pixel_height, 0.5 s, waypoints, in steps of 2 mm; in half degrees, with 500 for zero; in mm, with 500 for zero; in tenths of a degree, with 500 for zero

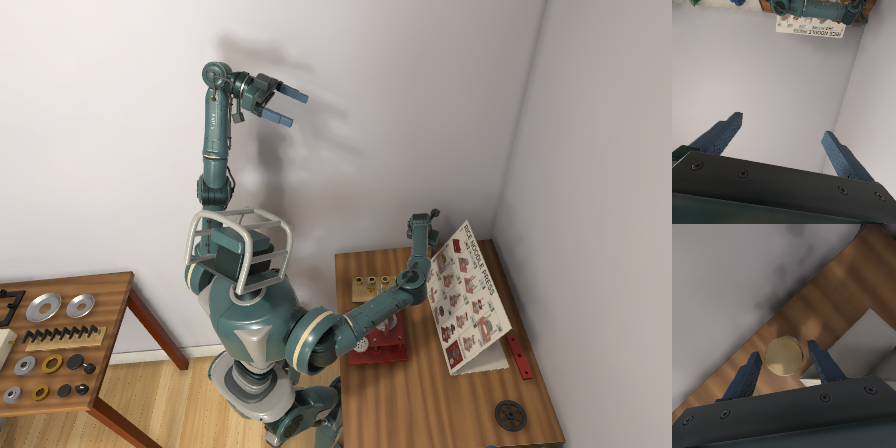R 204 1343 1098, 16 94 30, 88 0 -47, 64. L -163 616 959, 88 39 -27, 25 10 96, 110. Base. Camera 2212, -8 73 67, 99 10 0

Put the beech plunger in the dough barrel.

R424243435500500500460 L295109798 B500500500
